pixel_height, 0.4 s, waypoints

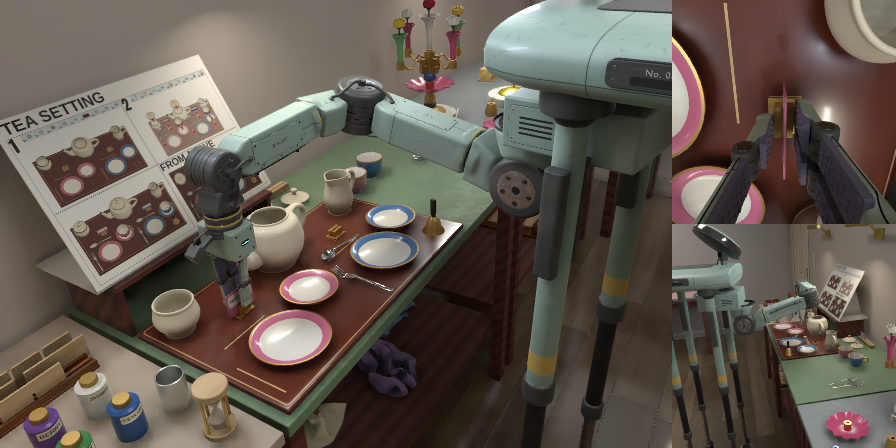R -230 595 836, 0 100 -1, -82 0 58, 18. Base. Camera 643, -4 49 87, 100 9 0

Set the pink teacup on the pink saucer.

R237288061 B500500500
